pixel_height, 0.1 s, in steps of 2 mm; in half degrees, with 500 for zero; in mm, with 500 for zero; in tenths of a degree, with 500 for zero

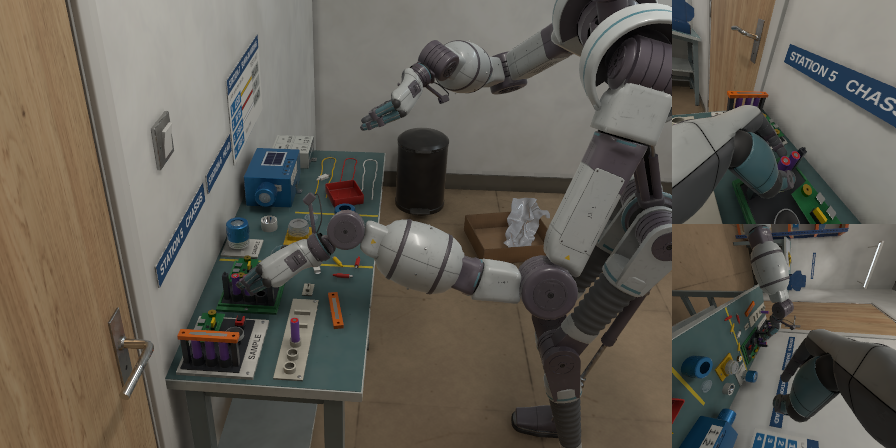R 76 734 1698, -85 53 3, -10 -10 -99, 12, tips 21 35 153, 23 81 154, 9 54 92. L -203 935 1292, -67 62 41, 50 -3 87, 12, tips 22 -35 153, 23 -82 155, 8 -53 91. Base. Camera 1807, 0 52 85, 100 1 0

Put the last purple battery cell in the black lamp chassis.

R367121537500500500499t500500500i500500500m500500500 L251270449500499500505t500504500i500498500m500499501 B500500500
